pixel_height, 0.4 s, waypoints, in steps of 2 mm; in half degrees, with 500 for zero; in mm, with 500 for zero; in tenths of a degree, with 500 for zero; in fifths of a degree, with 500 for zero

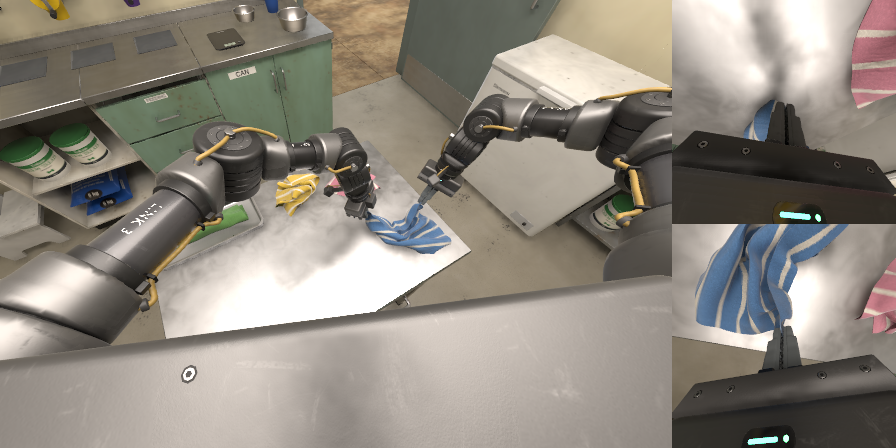R 276 608 442, -22 97 -7, -82 -14 55, 2. L 93 640 410, 26 96 7, 39 -17 91, 2. Base. Head -7 60. Camera 1535, 0 87 50, 100 0 0

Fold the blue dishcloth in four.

R422194481500524498498 L354208470493488501498 B500500500
